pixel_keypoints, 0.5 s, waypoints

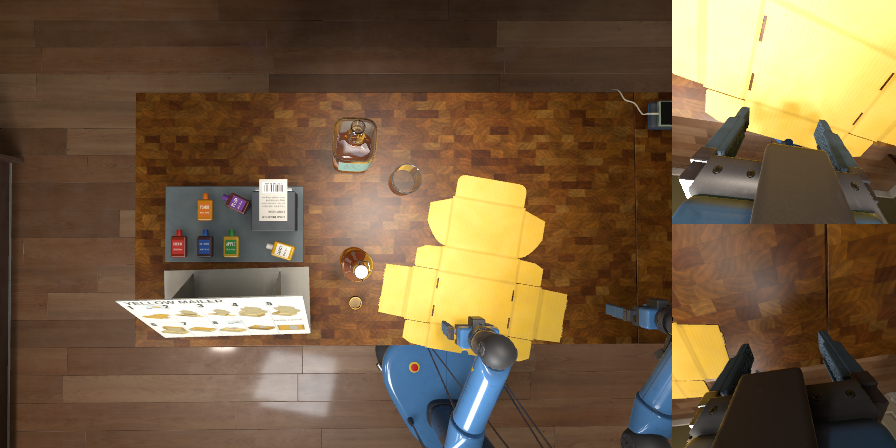R 802 234 1096, -1 1 100, 100 1 1, 94. L 348 280 1092, -1 2 100, 100 1 1, 94. Base. Camera 1175, 1 -2 -100

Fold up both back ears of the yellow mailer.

R794622504743610503781610503 L628622504633610503594609503
